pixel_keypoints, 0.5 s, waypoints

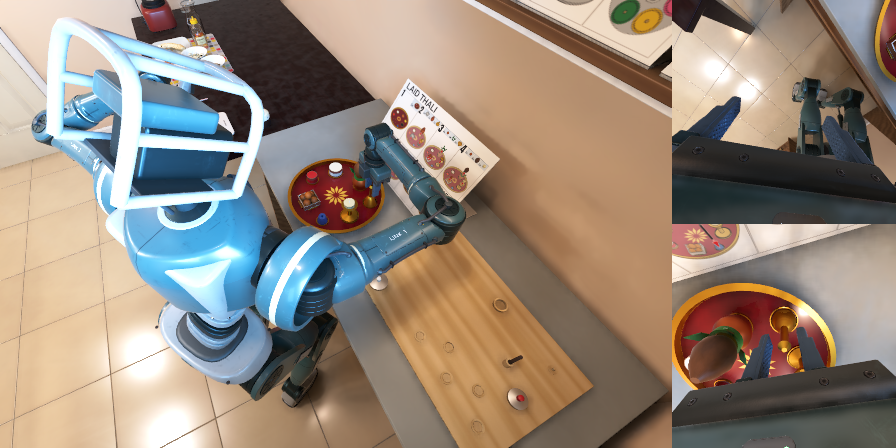R 115 -115 1012, 1 57 82, 44 74 -51, 34. L -414 -218 898, 1 57 82, 85 42 -31, 110. Base. Camera 848, -1 -57 -82

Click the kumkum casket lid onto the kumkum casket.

R547399429 L336330500
